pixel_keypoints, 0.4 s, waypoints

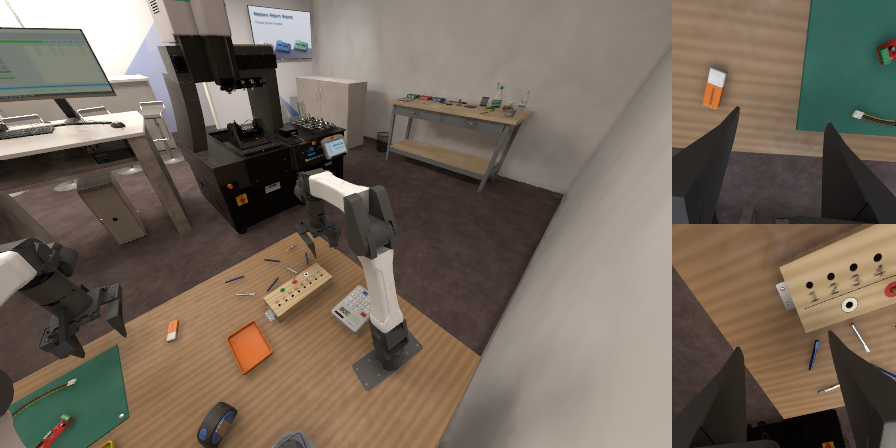R -36 90 756, 1 77 64, -85 35 -40, 75. L -540 276 518, 3 78 63, -82 38 -43, 75. Camera 658, 0 -79 -62

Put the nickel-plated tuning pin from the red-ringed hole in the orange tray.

R485503483493536482480547505
